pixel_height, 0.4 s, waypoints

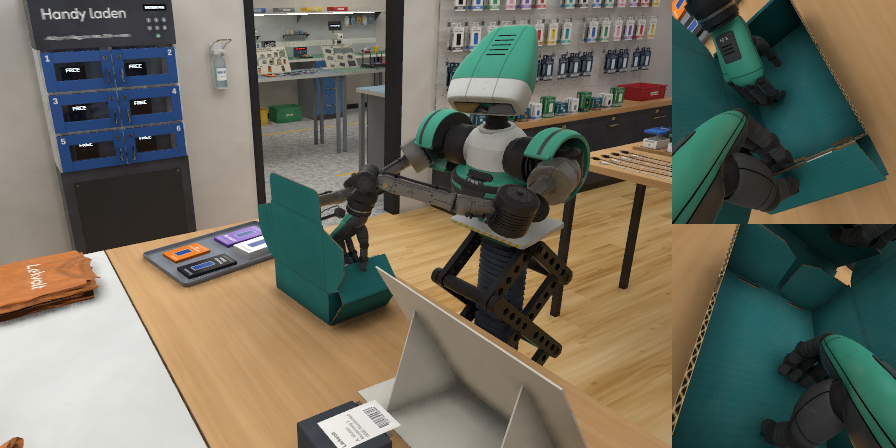R -61 689 1362, -1 100 -1, 26 0 -97, 51, tips 15 14 124, 21 80 125, 4 80 125, -12 80 121, -27 82 109. L 44 572 1228, 20 91 -35, 67 -39 -64, 0, tips 13 -33 125, 20 -47 123, 5 -51 125, -13 -53 122, -26 -56 110. Base. Camera 706, -1 35 94, 100 2 0

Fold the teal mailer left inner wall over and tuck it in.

R317290000500500499485t503506500i500500500m500499500r500500500l500500500 L363266140518502517501t500501500i500499500m500499500r500499500l500498500
